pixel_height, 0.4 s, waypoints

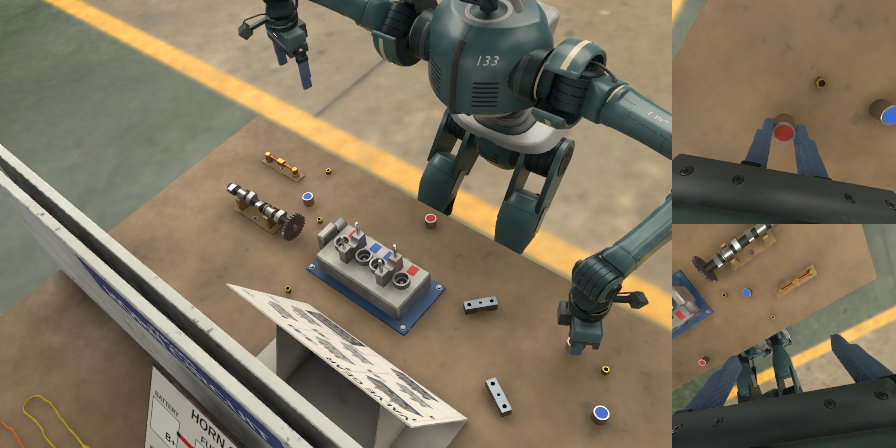R -214 827 1174, 0 100 0, -51 0 86, 110. L 310 1093 579, -2 100 0, -20 0 -98, 27. Base. Camera 1141, -11 76 64, 99 14 0

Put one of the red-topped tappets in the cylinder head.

R293070314 L499304097499525499473 B500500500
